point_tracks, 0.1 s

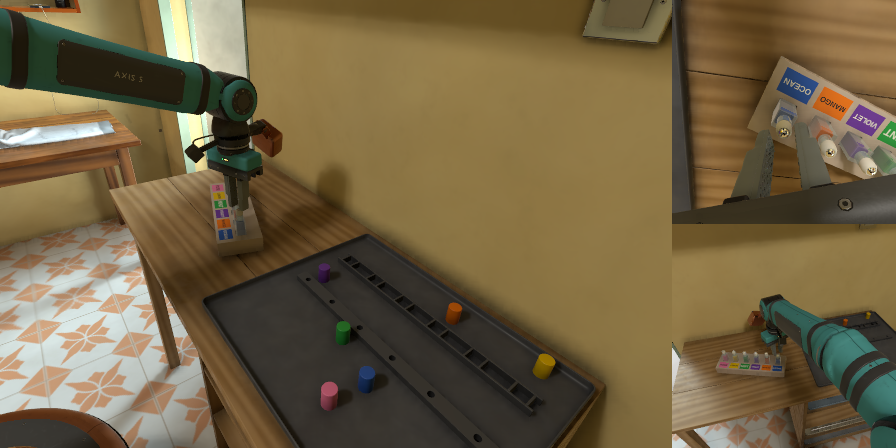R -213 -47 825, -5 86 51, -85 -30 42, 21. Camera 1278, 5 -86 -51
0: (232.5, 148.9, 0.764)
1: (244.4, 204.2, 0.816)
2: (230.5, 199.0, 0.833)

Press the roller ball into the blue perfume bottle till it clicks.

0: (232.4, 148.4, 0.763)
1: (244.3, 203.7, 0.815)
2: (230.4, 198.5, 0.833)
